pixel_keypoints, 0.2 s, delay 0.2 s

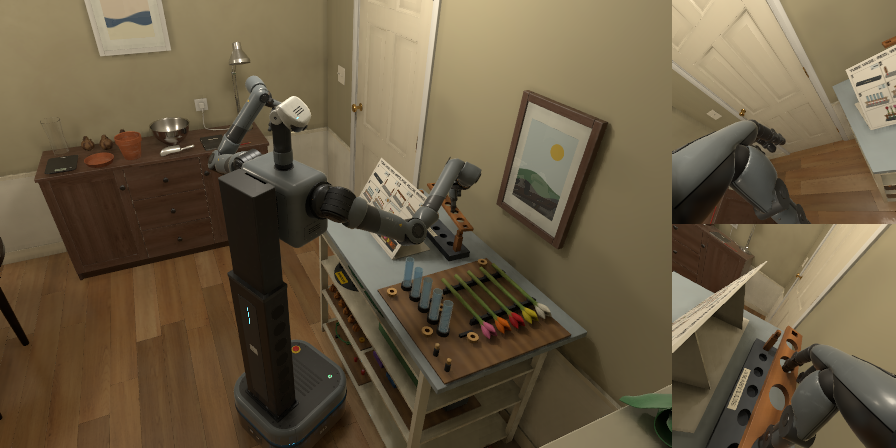R 481 -87 1874, -1 83 56, -7 -56 82, 57, tips 17 -3 124, 28 96 125, 6 45 63, -14 43 57. L -253 -449 2013, 0 83 56, -68 41 -61, 96, tips 17 13 122, 29 -106 123, 6 -107 125, -18 -107 121. Base. Camera 1186, 0 -83 -56

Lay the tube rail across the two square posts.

R610423536608465539602455531t504529500i498472500m500500500r500500500 L442312500 B500500500
